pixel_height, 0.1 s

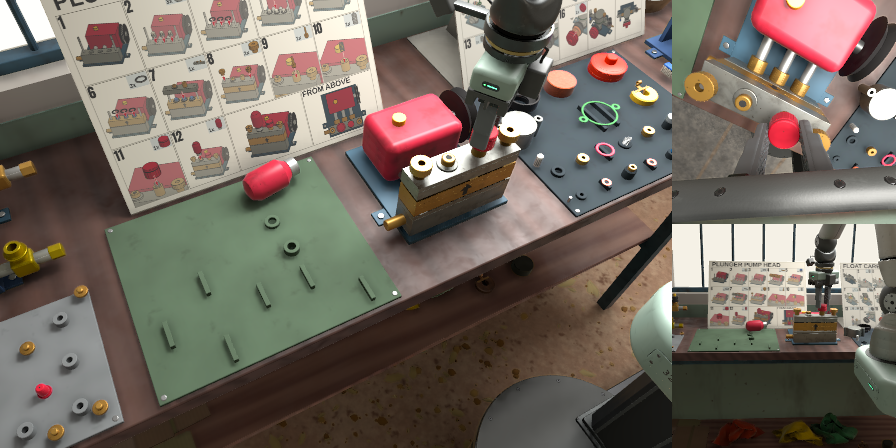R 194 477 503, 0 100 0, 50 0 87, 30. Camera 621, 1 80 60, 100 -1 0

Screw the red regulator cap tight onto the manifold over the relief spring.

R485129144500492500490
